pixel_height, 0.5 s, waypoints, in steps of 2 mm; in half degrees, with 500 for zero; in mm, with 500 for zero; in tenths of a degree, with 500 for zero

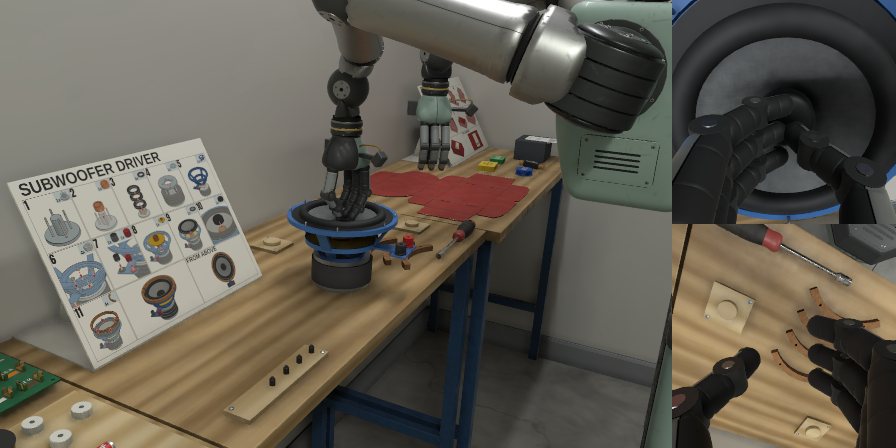R 222 332 1446, 0 100 -1, 3 -1 -100, 36, tips 0 -27 145, 23 26 147, 0 26 147, -23 26 146. L 26 381 1203, -1 100 -1, -75 -1 -67, 0, tips 0 9 145, 23 -3 146, 0 -5 147, -23 -2 146. Base. Camera 1380, 1 32 95, 100 -3 0

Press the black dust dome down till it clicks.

R429159524t500499500i500501500m500501500r500500500 L342217492500500500500t500484492i500507497m500510496r500507497 B500500500
